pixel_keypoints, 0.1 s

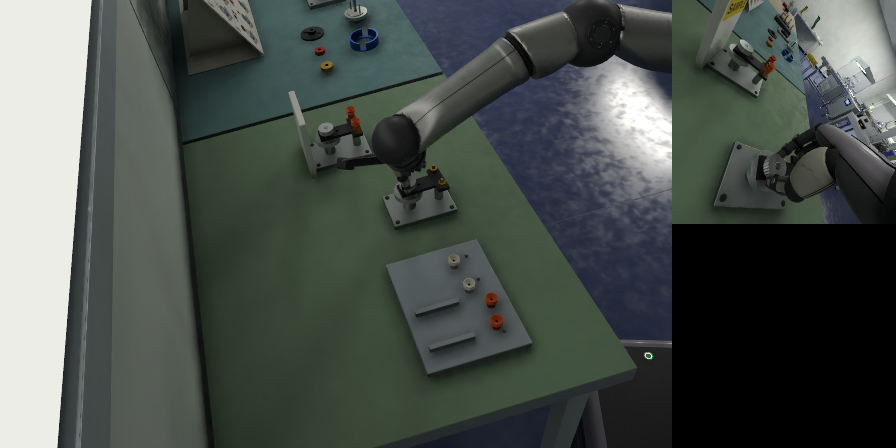R 123 -74 1049, 15 66 74, 25 -75 62, 12, tips 8 22 104, 14 55 105, 5 38 53, -8 36 46. Base. Camera 817, -15 -66 -74

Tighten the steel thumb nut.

R566354500568440504572429496t510532486i504469485m500500500r500500500 B500500500
